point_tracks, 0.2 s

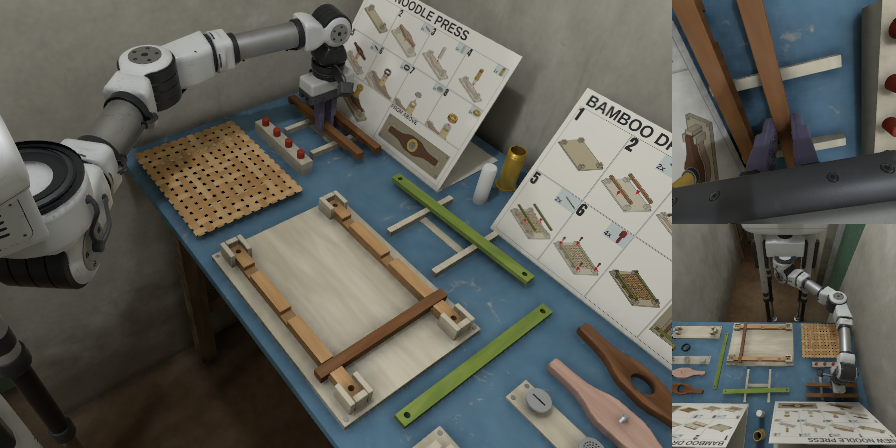R -26 -227 1213, -7 70 71, -79 39 -47, 17. Base. Camera 739, 7 -70 -71
0: (326.6, 72.8, 1.128)
1: (329.9, 118.6, 1.222)
2: (316.6, 123.6, 1.205)
base: (0.000, 0.000, 0.000)

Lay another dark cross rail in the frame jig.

0: (327.5, 64.7, 1.108)
1: (327.7, 113.0, 1.198)
2: (320.5, 115.9, 1.188)
